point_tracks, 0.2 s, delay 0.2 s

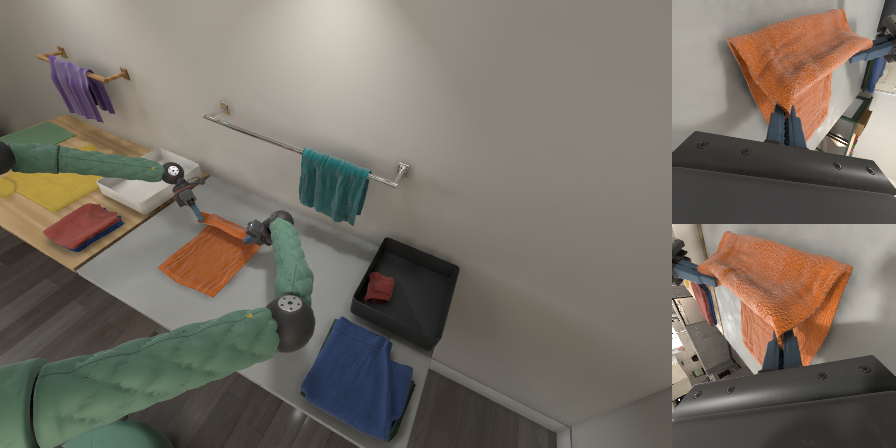R -349 66 1232, -75 34 57, 66 48 58, 3. L -555 -23 1294, 47 86 21, 43 -2 -90, 3. Base. Camera 1011, 9 -71 -70
0: (265.0, 229.8, 1.164)
1: (243.6, 238.6, 1.225)
2: (248.4, 241.2, 1.239)
10: (183.7, 191.8, 1.269)
11: (200.3, 217.3, 1.283)
12: (200.1, 217.5, 1.304)
base: (0.000, 0.000, 0.000)

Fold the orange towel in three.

0: (265.2, 230.2, 1.163)
1: (244.2, 239.1, 1.226)
2: (248.4, 241.3, 1.238)
10: (183.5, 192.1, 1.270)
11: (200.1, 217.6, 1.286)
12: (199.9, 217.8, 1.304)
